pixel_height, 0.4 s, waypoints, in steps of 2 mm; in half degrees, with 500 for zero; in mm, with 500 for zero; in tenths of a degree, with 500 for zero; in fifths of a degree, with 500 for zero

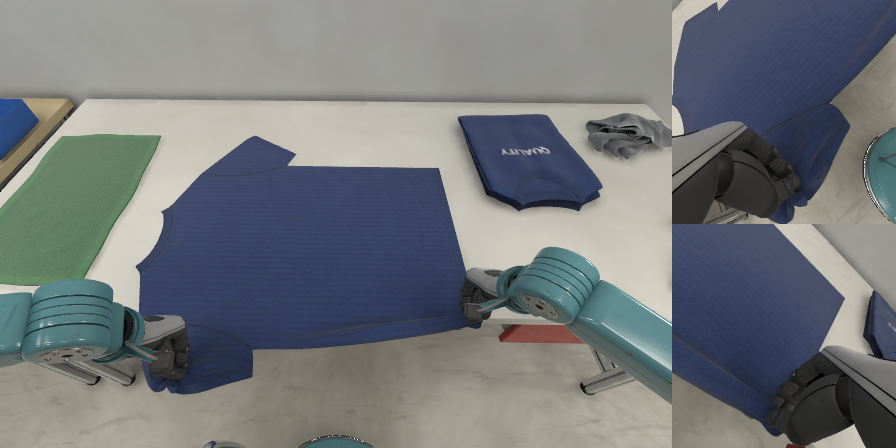R 245 556 229, 0 97 -26, 2 26 96, 0, tips 17 41 123, 22 56 126, 6 54 125. L -253 537 125, -1 88 -47, -2 -47 -88, 0, tips 14 -50 120, 22 -52 124, 3 -54 124. Base. Head 0 52. Camera 1394, 0 78 62, 100 0 0

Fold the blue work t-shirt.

R471312421499500500500t504536479i497472485m499488493 L169366437499500500500t505475484i497523487m502511495
